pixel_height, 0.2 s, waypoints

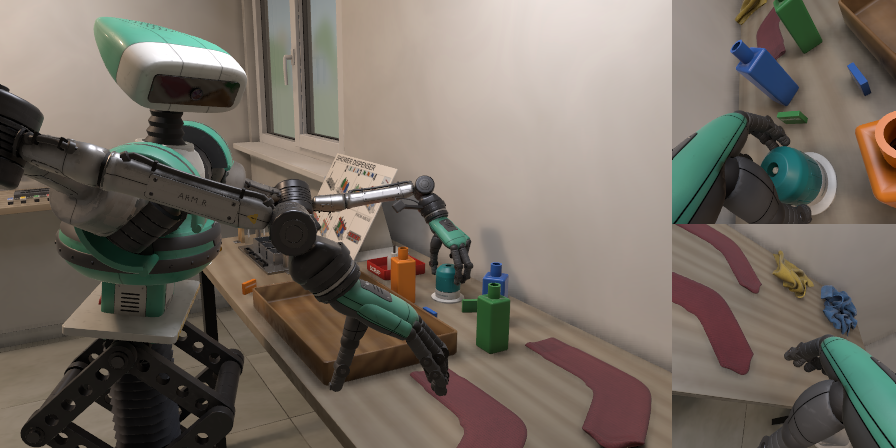R 51 361 666, 0 100 0, 100 0 6, 96, tips 15 -12 123, 21 106 124, 4 106 125, -13 107 122, -28 104 102. L 260 495 1425, -1 100 1, -58 -2 81, 68, tips 16 -5 124, 24 -87 125, 7 -89 125, -9 -40 59, -22 -40 54. Base. Camera 556, -1 25 97, 100 2 0

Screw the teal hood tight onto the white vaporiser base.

R384378196500500500500 L447274062500449499501t500501500i500499500m500500501r500501504l501501504 B500500500
